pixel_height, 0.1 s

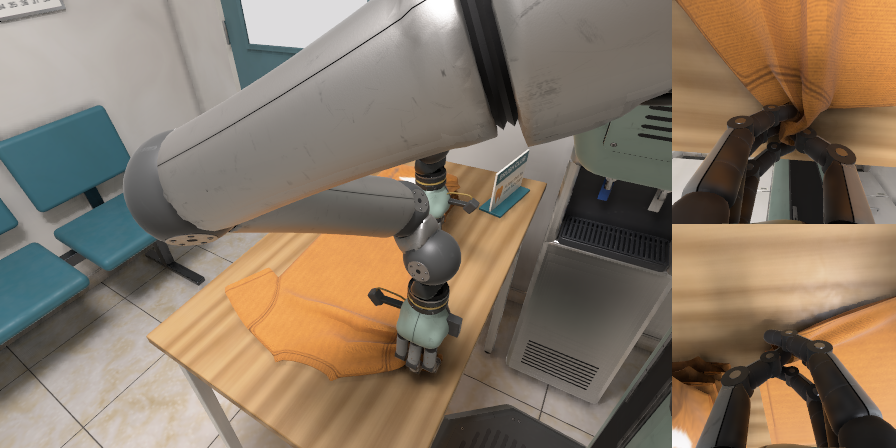R 163 565 648, 7 100 -5, -55 -1 -84, 0, tips 0 0 141, 23 -12 141, 0 13 151, -23 -11 141. L 97 600 386, -1 100 -2, 56 2 83, 1, tips 0 11 143, 23 5 142, 0 -8 146, -23 9 142. Base. Camera 618, -5 61 79, 100 8 0

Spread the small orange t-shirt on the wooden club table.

R431241053t500514491i500500499m500475488r500500500 L420360015500500500499t500480489i500503498m500515494r500503498 B500500500
